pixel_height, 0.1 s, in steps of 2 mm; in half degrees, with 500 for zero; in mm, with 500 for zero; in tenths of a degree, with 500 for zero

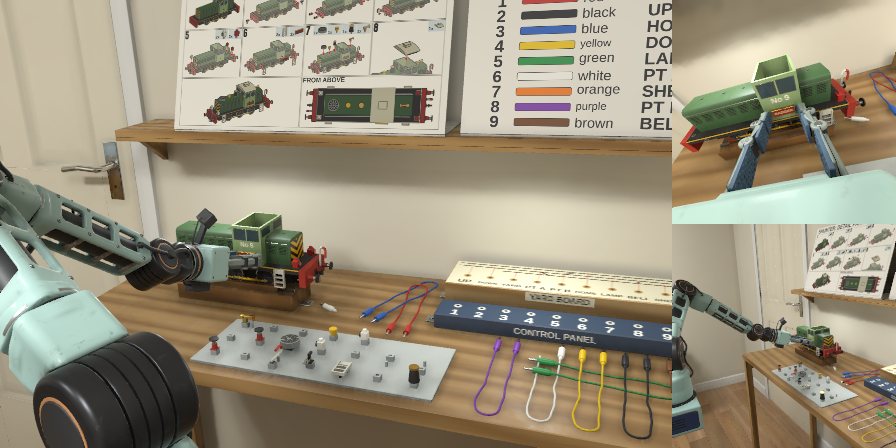R -210 463 1244, 35 32 88, 93 1 -38, 47. Base. Camera 1376, -2 31 95, 100 5 0

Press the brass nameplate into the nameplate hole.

R240259457500500500460 B500500500
